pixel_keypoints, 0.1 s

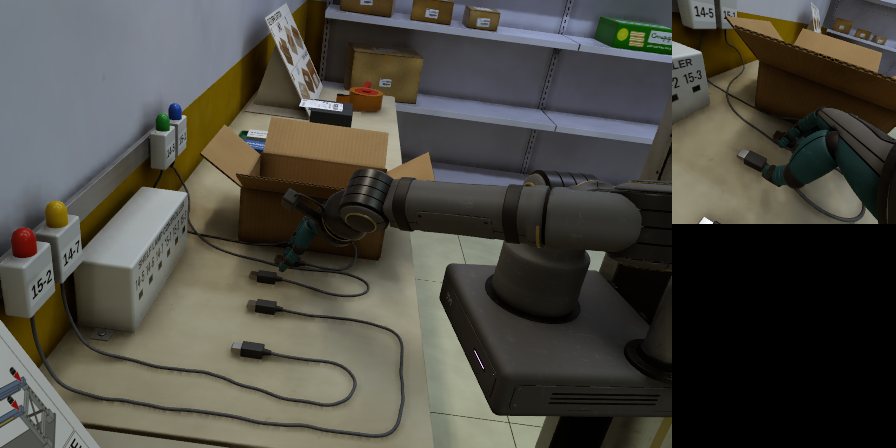R -74 51 895, -60 70 38, 8 -43 90, 17, tips 13 18 104, 13 60 105, 5 37 63. Base. Camera 492, 12 -89 -44

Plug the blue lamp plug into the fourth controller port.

R486476509437570507441550511t500500500i500500500m500500500 B500500500
